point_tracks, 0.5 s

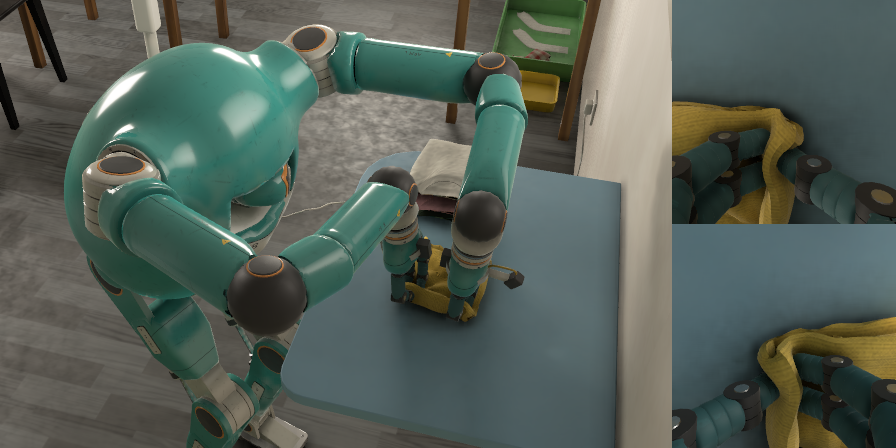R 124 110 1313, 19 68 71, 39 -72 58, 3, tips 0 -9 142, 12 11 144, -12 11 145. L 198 136 1283, -1 62 78, -40 71 -57, 1, tips 0 3 144, 12 -15 145, -12 -14 145. Base. Camera 976, 0 -75 -66
0: (400.7, 241.8, 1.227)
1: (407.5, 295.0, 1.306)
2: (412.2, 284.2, 1.319)
3: (0.000, -0.009, 0.142)
4: (0.012, 0.011, 0.144)
5: (-0.012, 0.011, 0.145)
10: (467.6, 263.6, 1.189)
11: (455.3, 311.9, 1.277)
12: (459.3, 301.8, 1.289)
13: (0.000, 0.003, 0.144)
14: (0.012, -0.015, 0.145)
15: (-0.012, -0.014, 0.145)
base: (0.000, 0.000, 0.000)

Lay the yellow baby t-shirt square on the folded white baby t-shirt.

0: (404.8, 224.0, 1.215)
1: (410.8, 279.9, 1.292)
2: (414.8, 270.9, 1.304)
3: (0.000, -0.005, 0.141)
4: (0.012, 0.007, 0.144)
5: (-0.012, 0.006, 0.143)
10: (472.2, 244.7, 1.177)
11: (458.5, 296.7, 1.262)
12: (462.3, 287.4, 1.274)
13: (0.000, -0.016, 0.132)
14: (0.012, 0.002, 0.138)
15: (-0.012, 0.003, 0.138)
